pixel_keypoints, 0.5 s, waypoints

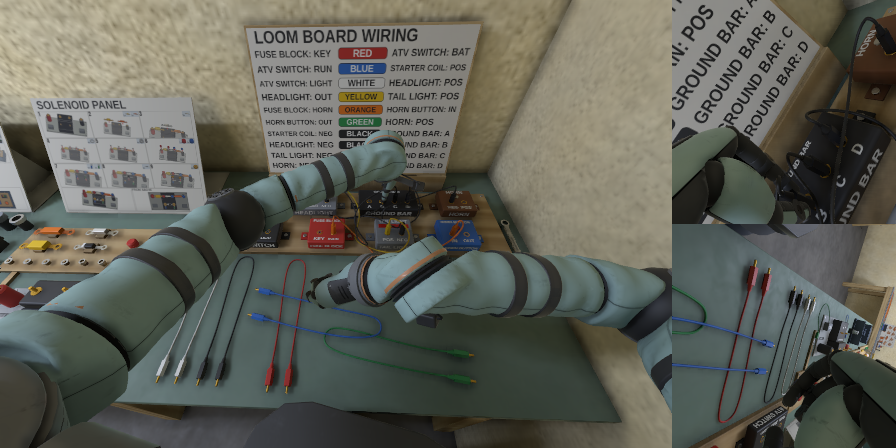R -5 90 455, -7 -12 99, -90 44 -1, 12, tips 14 22 90, 14 57 91, 6 36 63. L 127 -77 690, -2 65 76, -31 71 -63, 2, tips 13 -28 105, 14 -47 106, 5 -38 52. Base. Head 14 43. Camera 545, -2 -67 -74

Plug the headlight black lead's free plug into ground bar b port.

R501623500505571500486585500t500500500i500500500m500500500 L556390514547451517548446509t501490497i502510497m500500500 B500500500
